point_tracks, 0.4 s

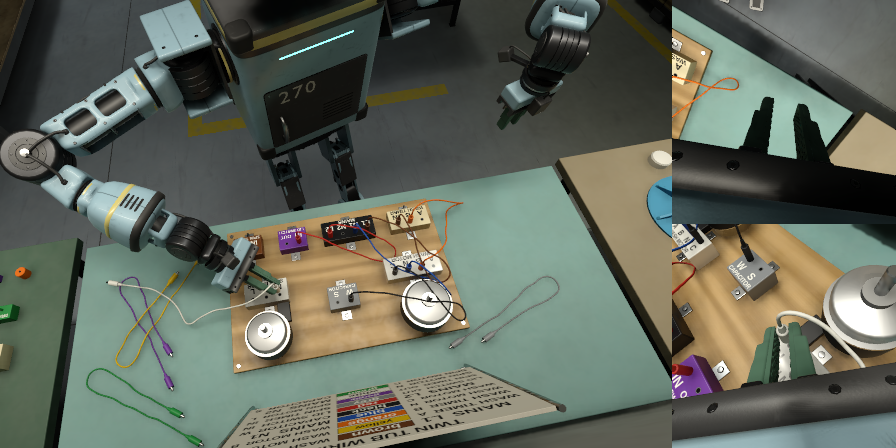R -144 140 880, 75 52 41, -34 83 -44, 12. L 392 -235 884, -3 36 93, 89 -42 19, 23. Base. Camera 916, -5 -48 -88
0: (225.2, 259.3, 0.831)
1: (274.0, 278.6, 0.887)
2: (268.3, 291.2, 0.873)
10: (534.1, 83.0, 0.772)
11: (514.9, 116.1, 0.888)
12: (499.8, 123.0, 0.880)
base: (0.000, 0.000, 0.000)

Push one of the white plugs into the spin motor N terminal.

0: (228.2, 263.5, 0.851)
1: (274.7, 284.4, 0.904)
2: (271.2, 292.2, 0.895)
10: (534.1, 82.9, 0.772)
11: (514.9, 116.0, 0.888)
12: (499.8, 122.9, 0.880)
